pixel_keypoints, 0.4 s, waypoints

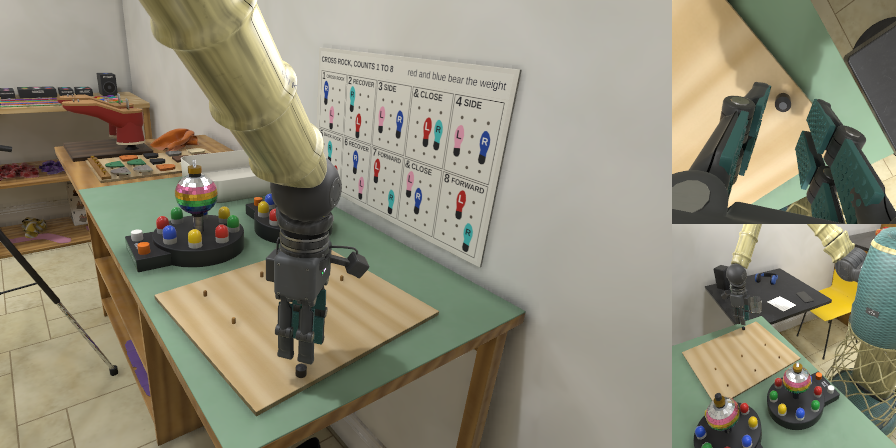R -49 165 652, -5 92 40, -28 37 -89, 35. Camera 1305, 5 -92 -39

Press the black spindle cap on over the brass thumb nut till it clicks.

R467590520471678518459713519
